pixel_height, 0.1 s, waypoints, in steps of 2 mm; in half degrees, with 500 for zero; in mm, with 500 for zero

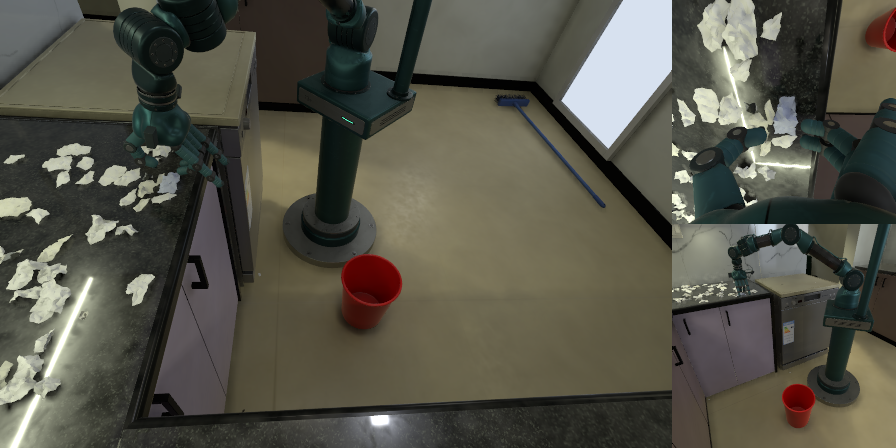R -288 484 565, -12 99 0, 99 12 5, 37, tips 0 -29 128, 35 103 129, 12 26 130, -12 26 130, -35 103 129. Camera 1381, 8 73 67, 99 -10 0

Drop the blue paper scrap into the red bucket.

R168173441499502500501t500501499i500499500m500501500r500501500l500499500
